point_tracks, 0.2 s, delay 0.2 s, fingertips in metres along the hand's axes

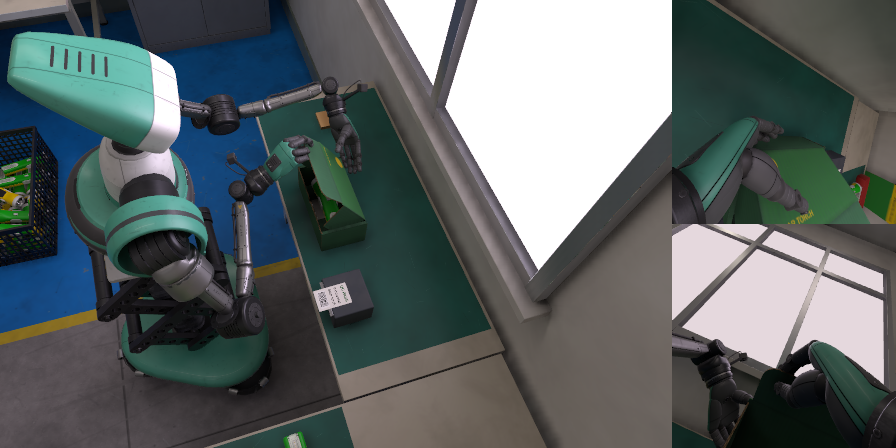R -78 -214 1388, 73 -31 61, 36 -57 -73, 0, tips 16 42 124, 24 56 126, 9 53 125, -10 40 61, -21 39 55. L 36 -191 1496, -7 91 -41, -52 -38 -76, 96, tips 15 12 123, 21 -106 124, 4 -107 125, -13 -107 122, -28 -104 102. Base. Camera 1323, 4 -52 -85
0: (270.8, 154.8, 1.315)
1: (305.1, 147.1, 1.395)
2: (307.5, 142.0, 1.381)
3 thumb: (0.016, 0.042, 0.124)
4 index: (0.024, 0.056, 0.126)
5 middle: (0.009, 0.053, 0.125)
6 ring: (-0.010, 0.040, 0.061)
7 little: (-0.021, 0.039, 0.055)
10: (349.6, 124.2, 1.545)
11: (336.9, 148.3, 1.452)
12: (356.8, 167.3, 1.540)
13 thumb: (0.015, 0.012, 0.123)
14 index: (0.021, -0.106, 0.124)
15 middle: (0.004, -0.107, 0.125)
16 ring: (-0.013, -0.107, 0.122)
17 little: (-0.028, -0.104, 0.102)
base: (0.000, 0.000, 0.000)

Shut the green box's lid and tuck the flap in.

0: (262.7, 170.9, 1.360)
1: (299.4, 153.9, 1.413)
2: (299.5, 149.2, 1.396)
3 thumb: (0.019, 0.069, 0.110)
4 index: (0.020, 0.039, 0.118)
5 middle: (0.006, 0.040, 0.117)
6 ring: (-0.010, 0.040, 0.058)
7 little: (-0.021, 0.039, 0.053)
10: (349.3, 124.3, 1.545)
11: (336.4, 148.6, 1.452)
12: (356.6, 167.4, 1.540)
17 little: (-0.028, -0.104, 0.103)
